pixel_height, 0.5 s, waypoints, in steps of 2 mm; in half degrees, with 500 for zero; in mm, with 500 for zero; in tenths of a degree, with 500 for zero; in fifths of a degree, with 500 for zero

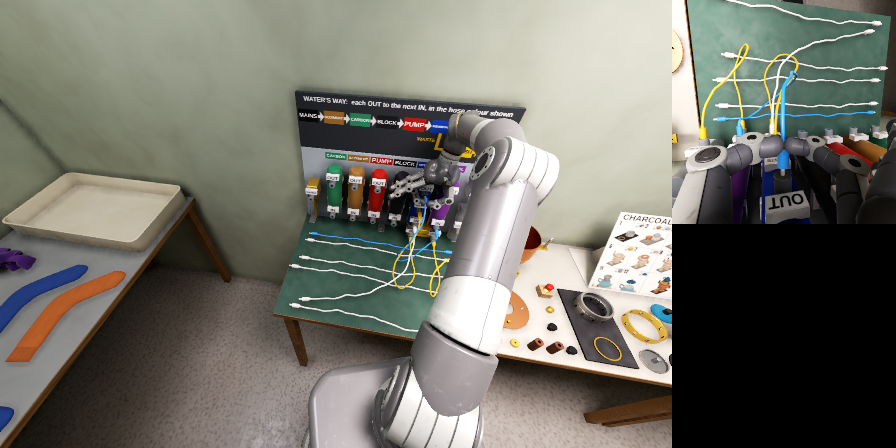R 312 662 683, -21 97 -16, -96 -17 24, 0, tips 0 -13 156, 30 126 155, 0 10 158, -30 126 155. Base. Head -8 48. Camera 1711, 0 74 67, 100 0 0

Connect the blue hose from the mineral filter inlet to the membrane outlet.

R424205525499500500500t500516489i500500500m500475480r500500500 B500500500
